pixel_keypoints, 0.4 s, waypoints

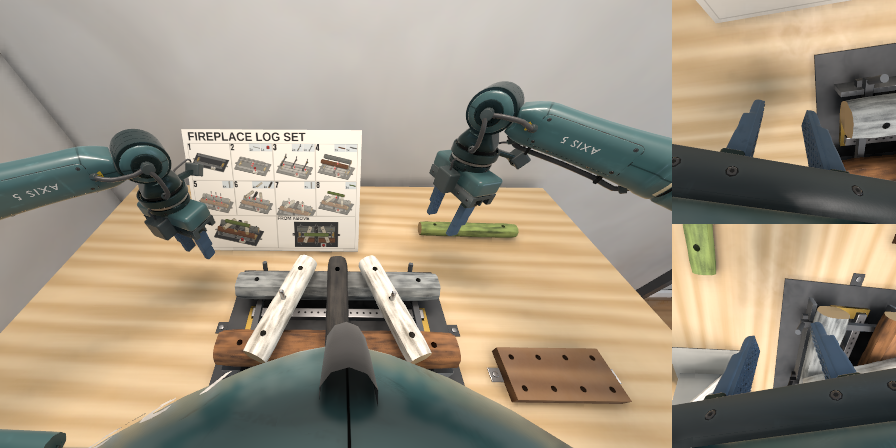R 212 -11 496, -7 74 67, 32 65 -69, 54. L -278 49 506, -1 69 72, 93 27 -26, 40. Base. Head 2 46. Camera 531, 0 -70 -72

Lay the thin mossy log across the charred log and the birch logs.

R650371699623429671633457686 L335468500 B500500500
